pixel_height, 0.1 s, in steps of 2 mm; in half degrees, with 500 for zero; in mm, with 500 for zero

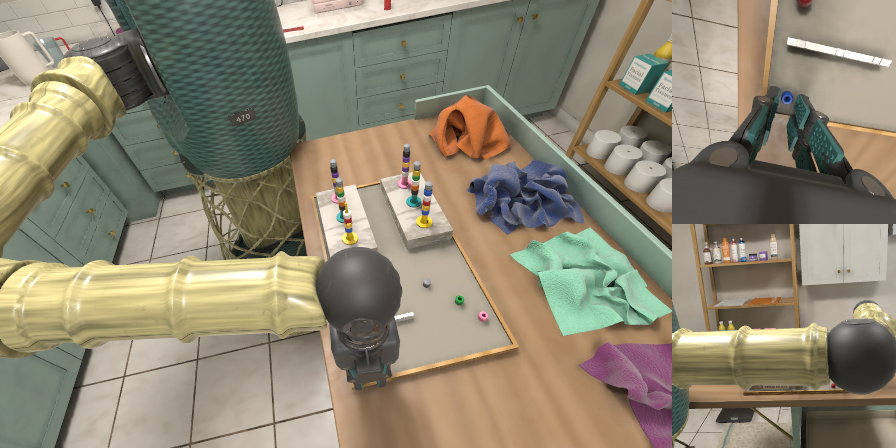R -10 529 172, 0 100 0, 100 0 9, 21. Camera 1383, -8 75 66, 99 11 0

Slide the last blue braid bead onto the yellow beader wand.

R367366427500499500479
